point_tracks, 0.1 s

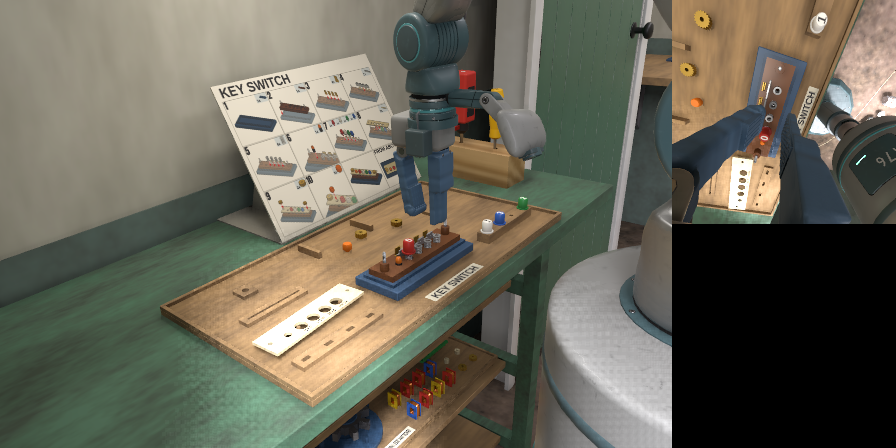R 147 -15 869, 9 92 37, 73 20 -66, 25. Camera 442, -6 -91 -40
0: (432.0, 133.4, 0.825)
1: (421.8, 210.0, 0.884)
2: (447.0, 215.5, 0.855)

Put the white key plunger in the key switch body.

0: (461.8, 130.8, 0.859)
1: (449.2, 204.3, 0.920)
2: (474.3, 209.8, 0.891)
